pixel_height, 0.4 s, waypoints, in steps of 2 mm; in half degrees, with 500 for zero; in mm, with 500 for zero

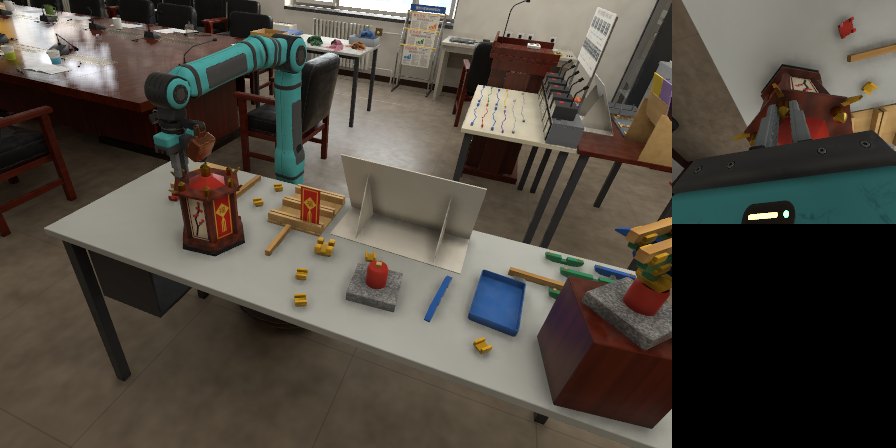R -405 524 1006, 0 100 0, 38 0 93, 17. Camera 1518, 4 56 83, 100 -7 0

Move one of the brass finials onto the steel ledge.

R181167500499477500483
